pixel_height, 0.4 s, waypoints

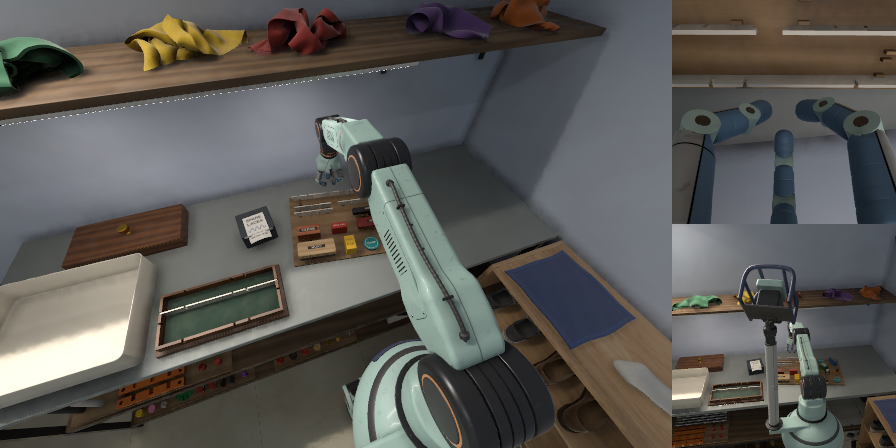R -29 660 719, -3 99 16, -94 -8 33, 24, tips 0 -20 146, 18 10 146, -17 10 147. Base. Head -19 53. Camera 765, 0 80 61, 100 0 0

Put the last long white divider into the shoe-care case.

R328192033500501500501t500500500i500500500m500501500
